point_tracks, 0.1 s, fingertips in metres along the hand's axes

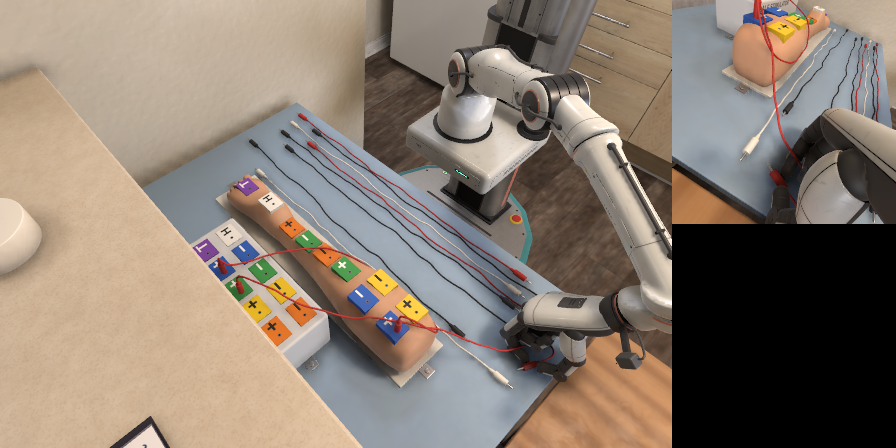R 375 270 866, -5 81 58, -73 -43 54, 5, tips 25 46 155, 26 83 156, 9 62 105, -14 57 94, -31 56 84. Base. Camera 860, -3 -62 -79
0: (550.5, 320.4, 0.797)
1: (536.4, 367.3, 0.860)
2: (523.9, 359.6, 0.873)
3 thumb: (0.025, 0.046, 0.155)
4 index: (0.026, 0.083, 0.156)
5 middle: (0.009, 0.062, 0.105)
6 ring: (-0.014, 0.057, 0.094)
7 little: (-0.031, 0.056, 0.084)
base: (0.000, 0.000, 0.000)

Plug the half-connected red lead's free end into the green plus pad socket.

0: (550.1, 320.8, 0.799)
1: (536.2, 367.5, 0.861)
2: (523.7, 359.8, 0.875)
3 thumb: (0.025, 0.044, 0.154)
4 index: (0.026, 0.079, 0.157)
7 little: (-0.030, 0.056, 0.084)
